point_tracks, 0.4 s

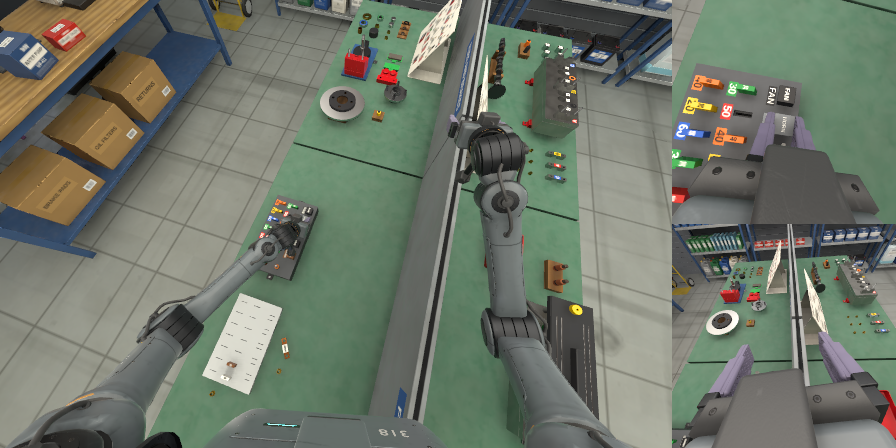R 343 -251 594, 23 -61 76, 97 17 -17, 94. L -130 -17 955, 20 -29 94, 95 30 -11, 27. Base. Camera 974, 0 -36 -93
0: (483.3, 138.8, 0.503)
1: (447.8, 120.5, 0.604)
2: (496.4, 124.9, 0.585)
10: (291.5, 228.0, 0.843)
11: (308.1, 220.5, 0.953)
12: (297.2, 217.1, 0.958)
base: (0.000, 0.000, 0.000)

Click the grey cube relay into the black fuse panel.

10: (291.8, 228.7, 0.850)
11: (305.1, 220.2, 0.961)
12: (300.4, 218.8, 0.963)
